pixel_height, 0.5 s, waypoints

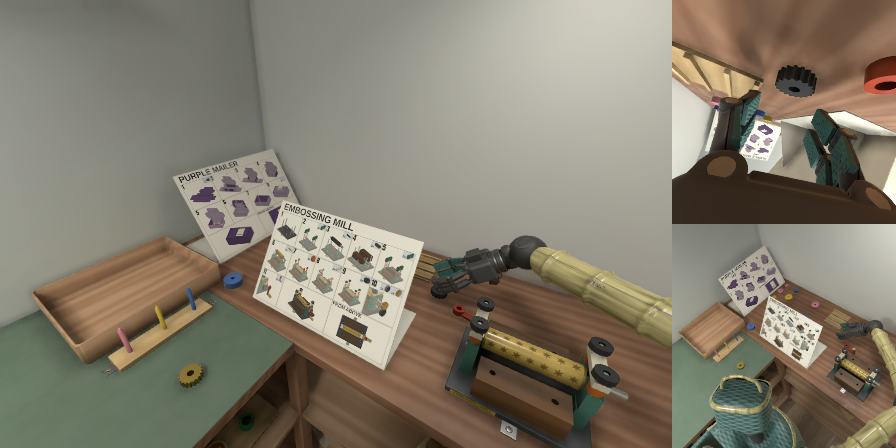R 309 544 680, -78 57 27, -33 0 -94, 68. Base. Camera 602, 0 47 88, 100 0 0

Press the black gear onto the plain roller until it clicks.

R438284031 B500500500
